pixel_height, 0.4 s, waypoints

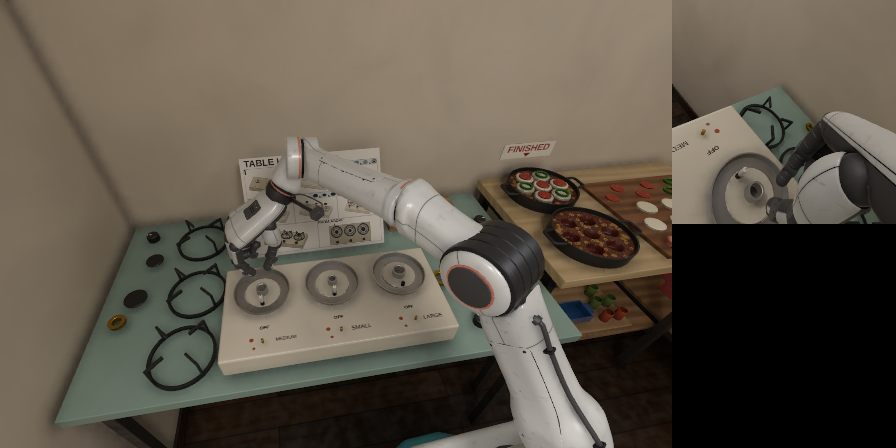R -185 608 522, -1 100 3, -90 0 -44, 6, tips 21 47 177, 22 86 178, 9 62 105, -14 57 93, -30 55 84. Base. Camera 762, 0 67 74, 100 0 0

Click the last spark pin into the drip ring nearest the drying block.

R258265155498500498501t500500500i500500500m500500499r500500500l500500500 B500500500
